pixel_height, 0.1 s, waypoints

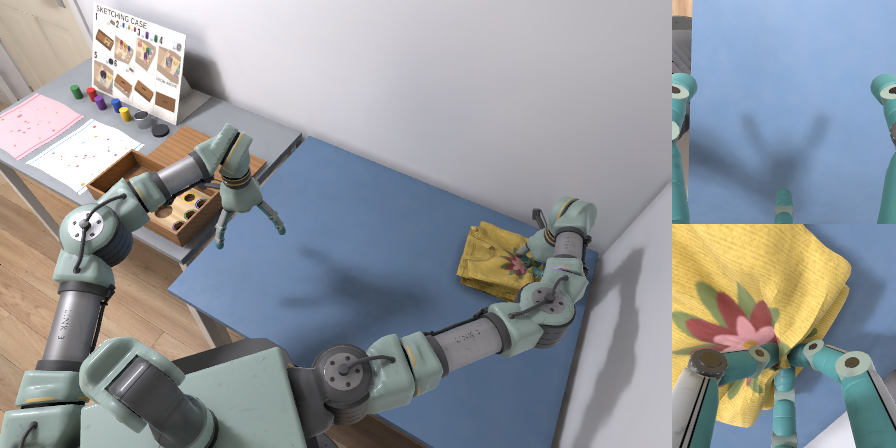R 525 954 596, 5 99 10, 93 -1 -38, 3, tips 0 -11 144, 7 5 143, -7 5 143. L -196 816 623, 0 100 0, -29 0 96, 142, tips 0 82 146, 71 -41 146, -71 -41 146. Base. Camera 1016, 1 79 61, 100 -1 0

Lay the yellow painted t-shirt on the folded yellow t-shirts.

R534268056500500500510t500518489i477486481m523486481 L247223199500499500500t500500500i500500500m500500500 B500500500
